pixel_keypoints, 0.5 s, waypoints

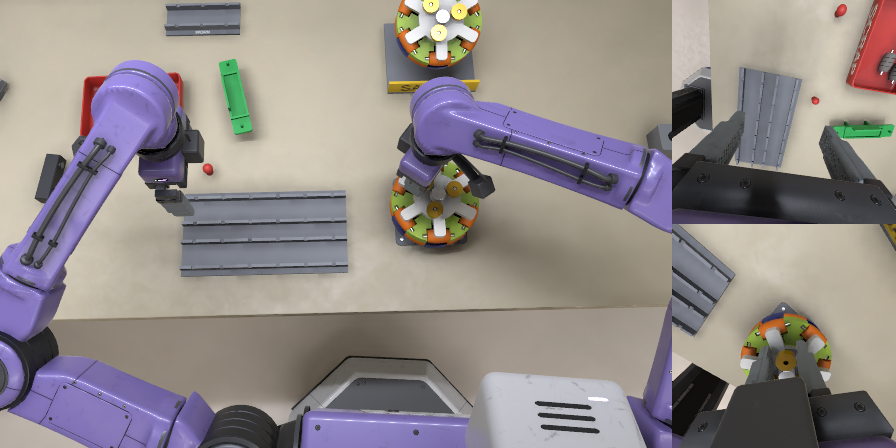R 133 -73 923, 0 28 96, 59 -78 23, 32. L -216 -69 840, 0 29 96, -3 -96 29, 94. Base. Camera 963, 0 -29 -96

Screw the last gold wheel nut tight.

R595387498582452499582416498 L324373500 B500500500
